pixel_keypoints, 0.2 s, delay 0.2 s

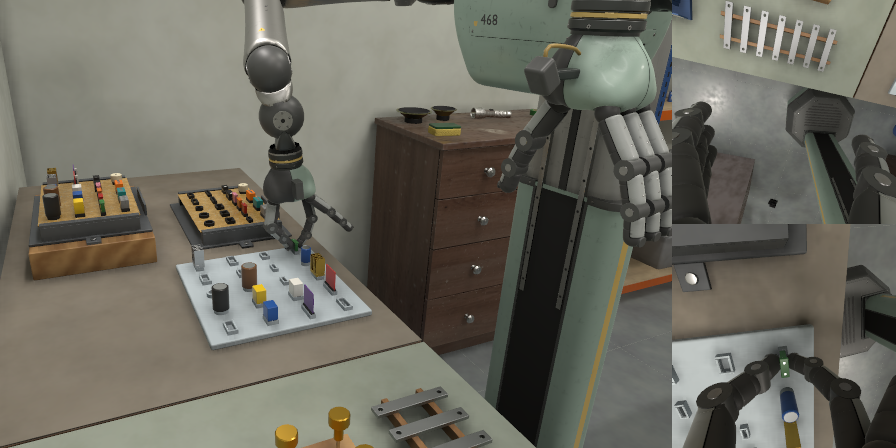R -78 30 1027, 6 91 41, 91 -22 36, 3, tips 0 -12 145, 23 102 129, 0 9 148, -23 102 129. L 223 -25 519, -3 93 36, -55 -32 77, 126, tips 0 76 145, 23 -74 147, 0 -74 147, -23 -74 147. Base. Camera 433, 3 -93 -37

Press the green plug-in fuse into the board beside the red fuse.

R451431500453523501461520499t500524486i500494505m500463474r500494505 L759263500 B500500500
